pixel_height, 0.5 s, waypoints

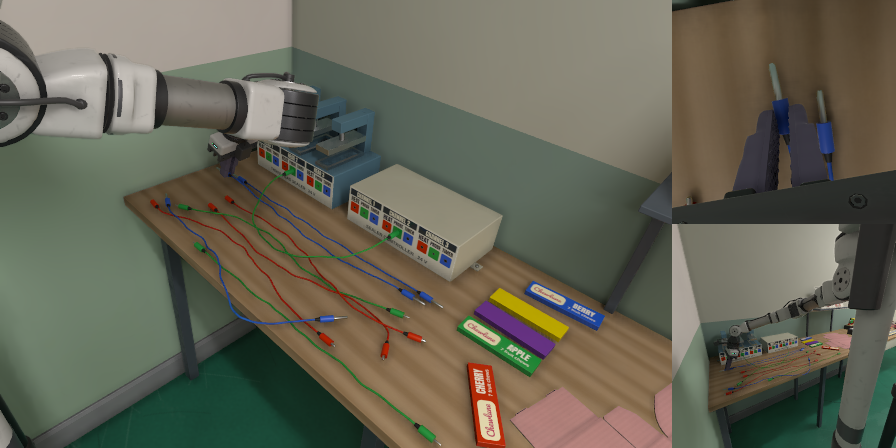R -230 594 1042, -26 94 24, 65 -1 76, 10. Base. Camera 631, 4 58 82, 100 -6 0

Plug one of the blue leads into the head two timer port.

R240157080500552501490
